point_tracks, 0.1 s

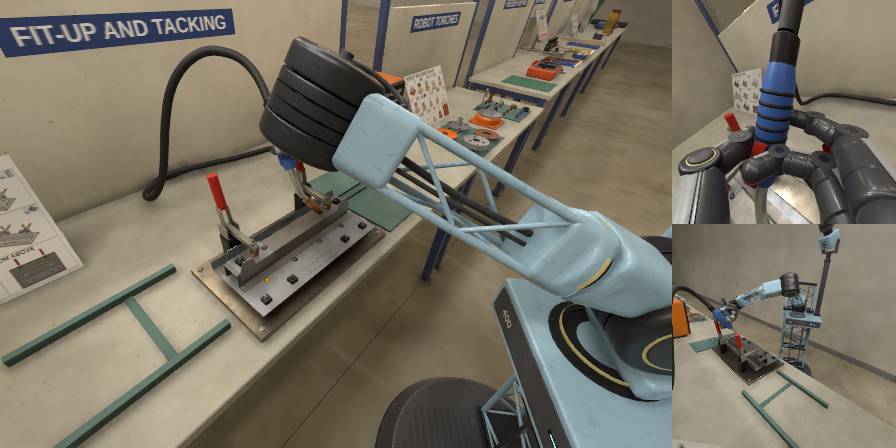R -135 -199 807, -98 18 10, 5 -29 96, 0, tips 0 -44 178, 30 10 173, 0 -26 120, -30 5 171. Base. Camera 1433, 5 -77 -64
0: (328.1, 137.9, 0.794)
1: (282.7, 147.5, 0.797)
2: (284.3, 147.0, 0.816)
3: (0.000, -0.044, 0.178)
4: (0.030, 0.010, 0.173)
5: (0.000, -0.026, 0.120)
6: (-0.030, 0.005, 0.171)
base: (0.000, 0.000, 0.000)

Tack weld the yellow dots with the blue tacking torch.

0: (328.1, 137.6, 0.795)
1: (282.7, 147.1, 0.796)
2: (284.2, 146.7, 0.815)
3: (0.000, -0.021, 0.173)
4: (0.030, -0.004, 0.167)
5: (0.000, -0.027, 0.117)
6: (-0.030, -0.006, 0.166)
